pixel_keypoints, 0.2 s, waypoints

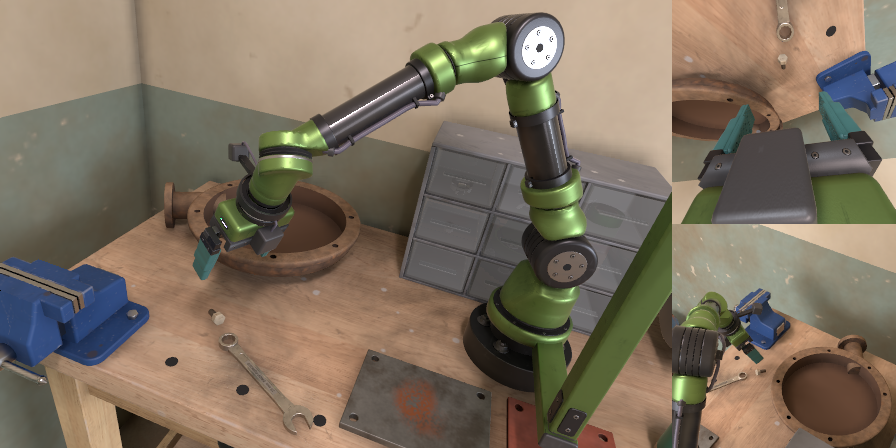R -153 48 661, -44 57 69, -70 27 -66, 94. Camera 542, 13 -86 -50

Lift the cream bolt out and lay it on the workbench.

done
